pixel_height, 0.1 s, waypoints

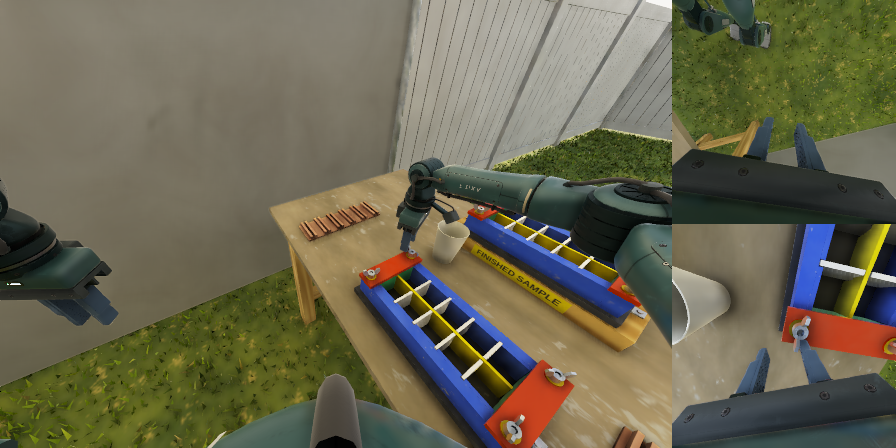R 204 430 469, 0 100 0, -58 0 -81, 42. L -369 318 183, 0 100 -1, -100 0 -2, 30. Base. Head 0 38. Camera 533, 0 61 79, 100 0 0

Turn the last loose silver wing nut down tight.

R414239104500460500499 L092314215 B500500500 E502499
